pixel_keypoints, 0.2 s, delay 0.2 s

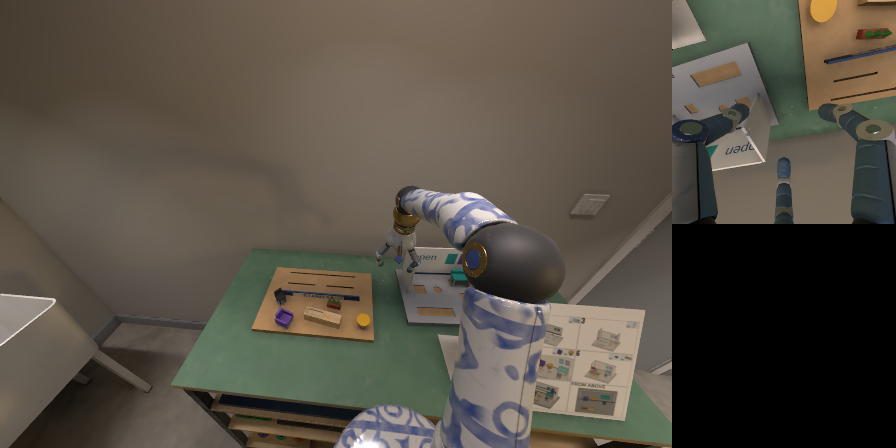R 201 119 749, 4 72 70, -68 -49 54, 88, tips 0 -52 147, 45 26 146, -45 26 147. Base. Camera 1621, 0 -81 -58

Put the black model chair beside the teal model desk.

R526516505540564509508544491t500500500i500500500m500500500 B500500500
